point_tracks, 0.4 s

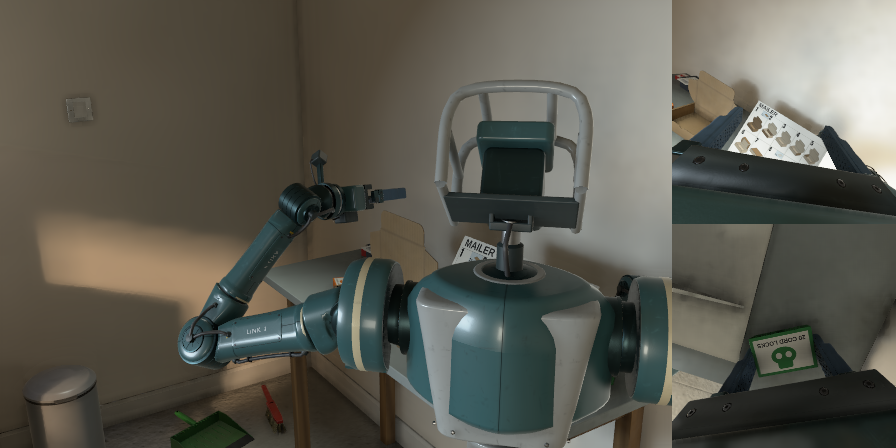R 610 329 1578, -17 90 40, 49 -27 83, 73. L 84 -57 1400, 71 -10 69, 69 -5 -72, 110. Base. Camera 811, -3 -96 -29
0: (621.8, 323.4, 1.530)
1: (600.5, 377.4, 1.539)
2: (607.6, 359.2, 1.616)
10: (333.9, 199.3, 1.316)
11: (401.1, 192.2, 1.353)
12: (353.5, 197.0, 1.446)
base: (0.000, 0.000, 0.000)

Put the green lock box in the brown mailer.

0: (629.1, 305.7, 1.505)
1: (607.8, 360.0, 1.517)
2: (614.0, 343.8, 1.587)
10: (333.9, 199.3, 1.316)
11: (401.2, 192.2, 1.353)
12: (353.5, 197.0, 1.446)
